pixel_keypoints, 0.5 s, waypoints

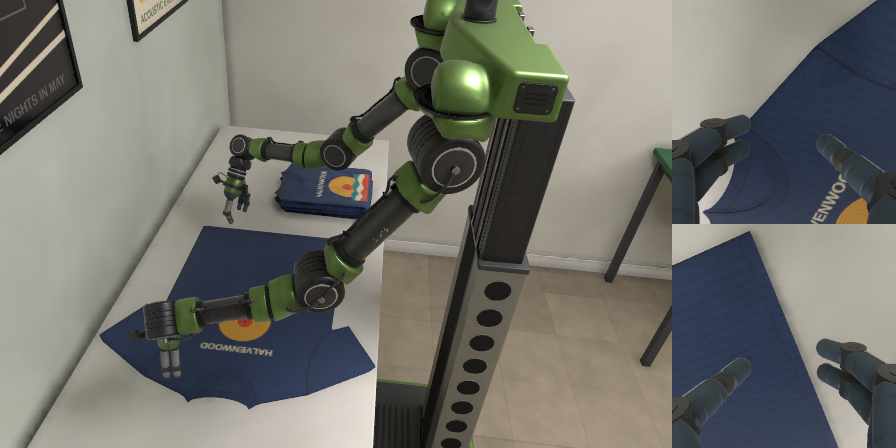R -336 -37 1852, -7 74 67, 39 -59 70, 55, tips 0 -37 145, 12 35 147, -12 35 147. L -402 340 1354, -8 80 60, -19 -60 77, 55, tips 0 36 145, 12 -36 146, -12 -36 146. Base. Camera 1175, 5 -80 -59

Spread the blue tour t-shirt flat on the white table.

R398450514388498514411488506t500500500i500501499m500501499 L333666509329701502348729514t500500500i500500500m500500500 B500500500
